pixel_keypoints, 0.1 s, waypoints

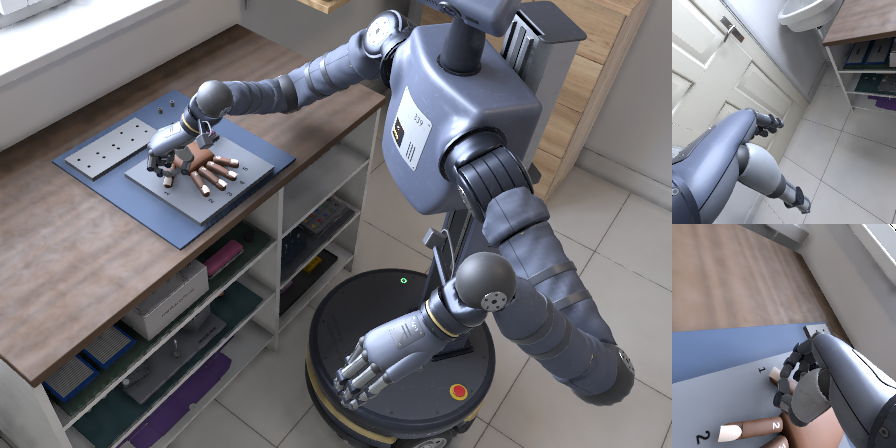R -360 -104 1412, -8 68 72, -99 2 -14, 0, tips 17 38 106, 19 52 108, 6 44 74, -10 40 66, -22 39 60. L 63 211 912, -8 68 73, 95 -17 27, 96, tips 15 12 123, 21 -106 124, 4 -106 125, -13 -107 122, -28 -104 102. Base. Camera 1032, 8 -68 -73

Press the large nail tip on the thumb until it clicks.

R325363503336428502327428503t500504500i500498498m500500499r500500499l500500500 L556649500 B500500500
